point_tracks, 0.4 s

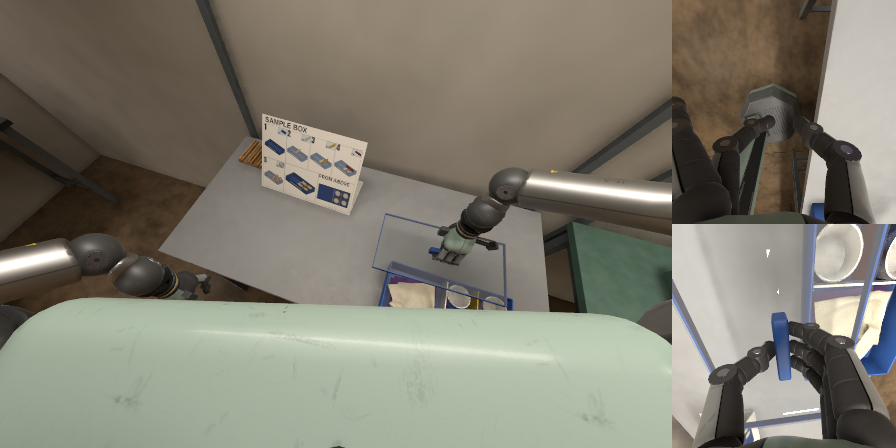R 343 94 726, -2 53 85, -30 81 -51, 10, tips 0 -16 144, 23 11 147, 0 11 146, -23 11 147. L -391 211 656, 0 47 89, 40 -81 43, 20, tips 0 20 145, 23 -102 129, 0 -18 147, -23 -103 129. Base. Camera 824, 0 -47 -88
0: (460.4, 234.1, 0.624)
1: (442.4, 248.3, 0.733)
2: (441.9, 256.3, 0.718)
3: (0.000, -0.016, 0.144)
4: (0.023, 0.011, 0.147)
5: (0.000, 0.011, 0.146)
6: (-0.023, 0.011, 0.147)
10: (174.1, 286.9, 0.550)
11: (204.6, 289.4, 0.665)
12: (195.6, 302.5, 0.647)
13: (0.000, 0.020, 0.145)
14: (0.023, -0.102, 0.129)
15: (0.000, -0.018, 0.147)
16: (-0.023, -0.103, 0.129)
base: (0.000, 0.000, 0.000)

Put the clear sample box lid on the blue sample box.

0: (470.9, 262.1, 0.585)
1: (449.8, 274.1, 0.692)
2: (449.4, 280.2, 0.682)
3: (0.000, 0.014, 0.126)
4: (0.023, -0.006, 0.139)
5: (0.000, -0.006, 0.138)
6: (-0.023, -0.008, 0.138)
10: (173.9, 286.9, 0.550)
11: (204.6, 289.3, 0.665)
12: (195.5, 302.5, 0.647)
13: (0.000, 0.021, 0.145)
14: (0.023, -0.103, 0.130)
